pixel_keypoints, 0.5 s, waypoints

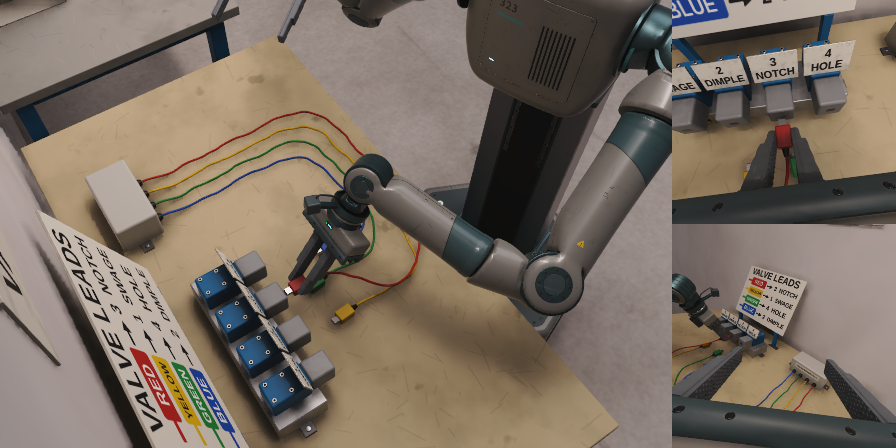R -168 -389 1347, -36 90 -24, -93 -34 14, 128. L -65 108 1291, -46 71 53, -54 -70 46, 23. Camera 2044, -1 -54 -84

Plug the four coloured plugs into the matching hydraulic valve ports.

R437134500448218500379184500 L484526495452587491457599499
